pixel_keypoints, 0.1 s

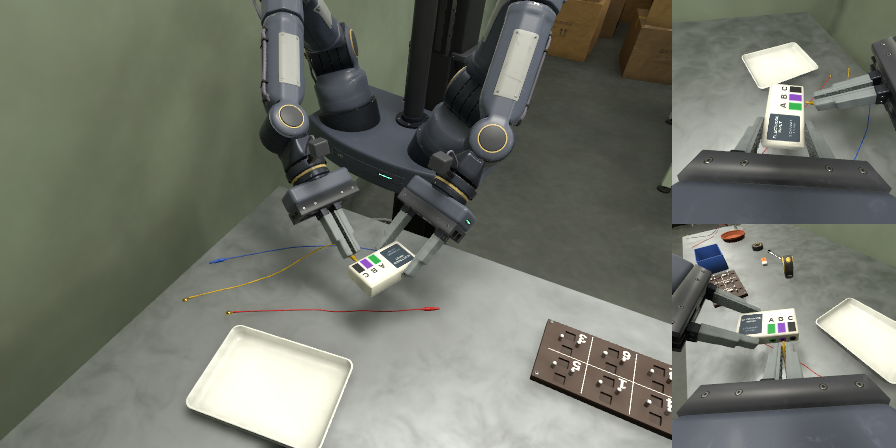R 20 38 794, 47 87 -13, -81 37 -44, 5. L 96 51 785, -62 78 6, -61 -52 60, 56. Camera 657, 1 -76 -65

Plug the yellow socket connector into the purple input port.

R478438498518532497508540499 L608457500546530496575565504
